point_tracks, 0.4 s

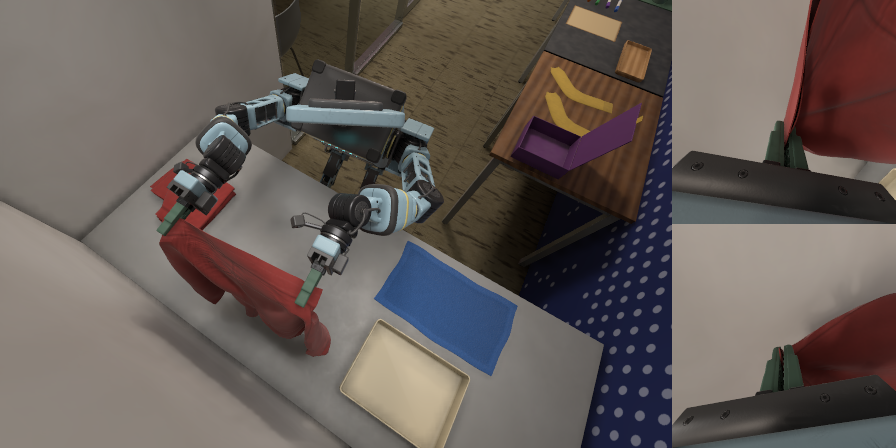R -364 13 650, -52 82 -25, 2 30 95, 3. L -65 148 589, -45 85 -26, 3 31 95, 3. Base. Camera 1907, 4 -43 -90
0: (200.2, 184.8, 0.680)
1: (162.0, 227.4, 0.639)
2: (168.0, 230.5, 0.661)
10: (329.8, 245.2, 0.621)
11: (302.3, 299.6, 0.600)
12: (300.7, 298.7, 0.578)
base: (0.000, 0.000, 0.000)

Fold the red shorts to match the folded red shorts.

0: (191.3, 198.5, 0.687)
1: (154.0, 241.8, 0.635)
2: (159.7, 245.2, 0.656)
10: (323.5, 262.3, 0.627)
11: (294.9, 316.7, 0.594)
12: (293.7, 315.5, 0.574)
